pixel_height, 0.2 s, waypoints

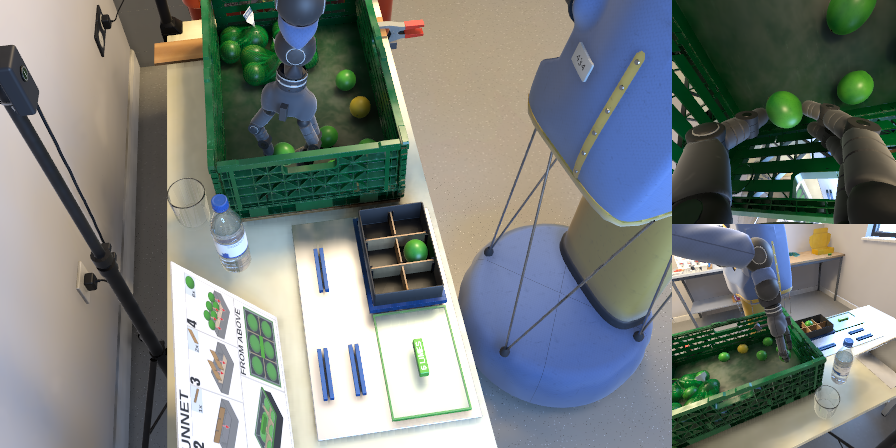R -149 1131 962, -17 98 -13, 96 14 -24, 47, tips 0 -32 177, 15 32 178, -15 44 178. Camera 1250, -3 83 56, 100 3 0

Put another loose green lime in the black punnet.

R283133173497507503485t500508498i500487497m500501500
